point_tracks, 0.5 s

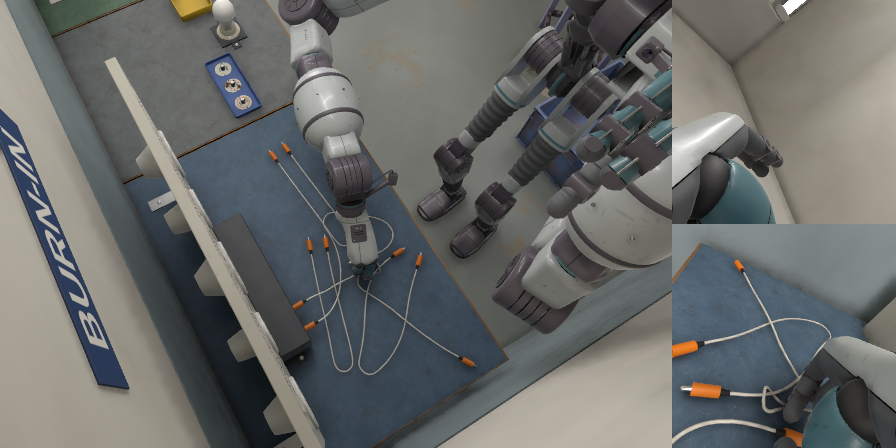R 61 81 1265, -2 35 94, 14 93 -34, 7, tips 24 39 133, 26 78 136, 8 54 93. L 198 -34 418, -80 60 4, 21 20 96, 119, tips 21 14 152, 30 -130 154, 6 -130 154. Base. Camera 2021, 2 -35 -94
0: (363.3, 240.9, 1.153)
1: (359.2, 251.4, 1.270)
2: (360.9, 262.0, 1.260)
3: (0.024, 0.039, 0.133)
4: (0.026, 0.078, 0.136)
5: (0.008, 0.054, 0.093)
10: (707.1, 88.1, 0.413)
11: (563.9, 201.4, 0.484)
12: (608.1, 150.8, 0.351)
13: (0.021, 0.014, 0.152)
14: (0.030, -0.130, 0.154)
15: (0.006, -0.130, 0.154)
base: (0.000, 0.000, 0.000)

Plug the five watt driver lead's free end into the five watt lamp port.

0: (363.3, 242.6, 1.166)
1: (359.3, 253.0, 1.283)
2: (360.9, 263.1, 1.274)
3: (0.024, 0.040, 0.133)
4: (0.026, 0.077, 0.135)
10: (706.4, 88.7, 0.413)
11: (563.5, 201.8, 0.485)
12: (607.4, 151.5, 0.352)
13: (0.021, 0.013, 0.152)
